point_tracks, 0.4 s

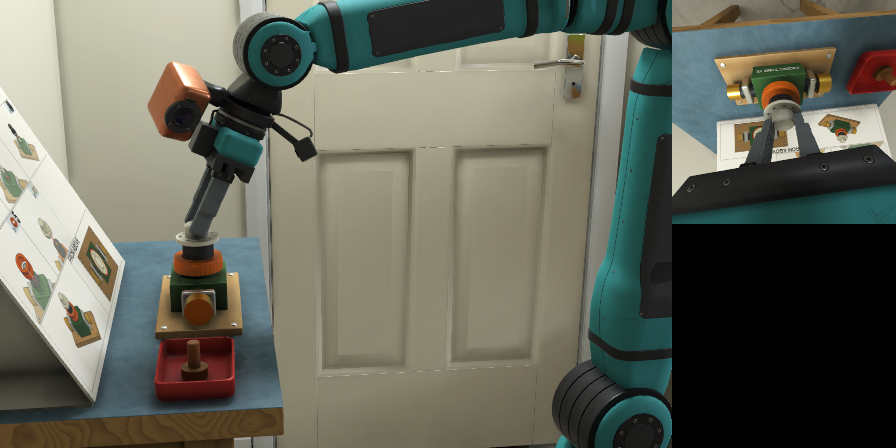R -167 -4 1201, -42 90 15, 28 28 -92, 28. Camera 1344, 0 -95 -30
0: (236.8, 129.3, 1.182)
1: (194.2, 214.1, 1.223)
2: (200.1, 225.4, 1.179)

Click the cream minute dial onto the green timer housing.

0: (236.7, 129.3, 1.181)
1: (193.1, 212.3, 1.230)
2: (201.2, 227.7, 1.169)
